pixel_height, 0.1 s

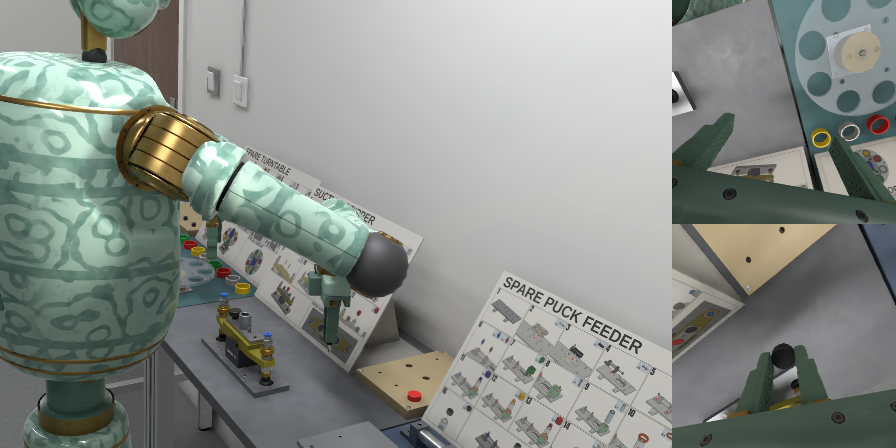R 34 625 1349, 0 100 1, 14 1 -99, 23. L -229 594 1698, 0 100 0, -5 0 100, 100. Base. Camera 741, 2 30 96, 100 -7 0

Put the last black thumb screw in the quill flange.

R311324125500447500490 L213244147
